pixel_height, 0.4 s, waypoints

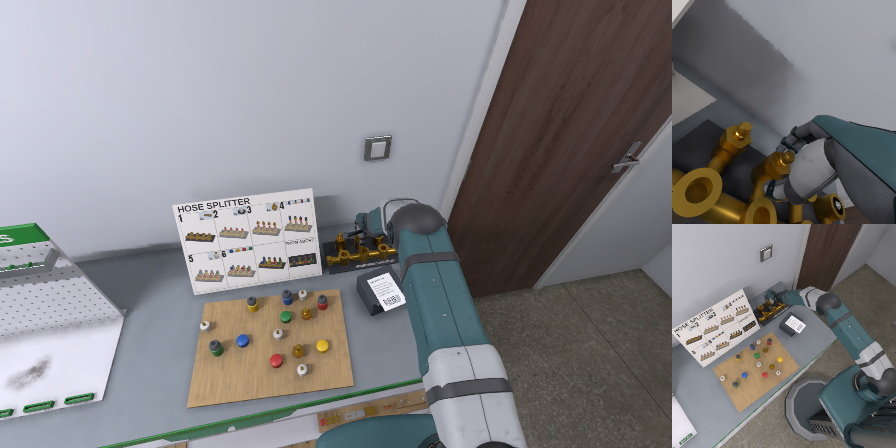R 86 863 759, -4 100 7, -5 -7 100, 40, tips 15 20 124, 24 74 126, 7 74 125. Base. Camera 928, 0 73 69, 100 0 0

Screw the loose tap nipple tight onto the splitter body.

R359236064507461467501t500500500i500500500m500500500 B500500500
